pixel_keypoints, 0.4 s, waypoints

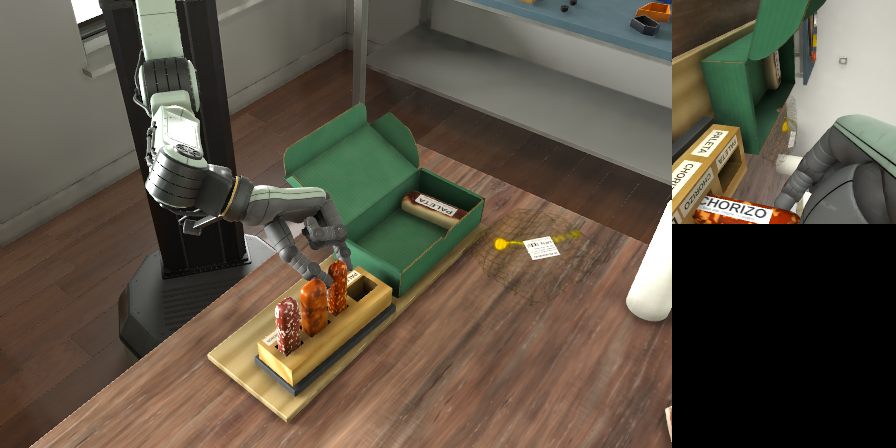R -3 66 977, 59 81 0, 69 -50 52, 12, tips 20 34 149, 21 77 150, 8 54 76, -14 52 67. Base. Camera 843, 0 -75 -67

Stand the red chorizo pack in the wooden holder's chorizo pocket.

R444442491482550490500531493t500499500i500502500m500499501r500500500 B500500500
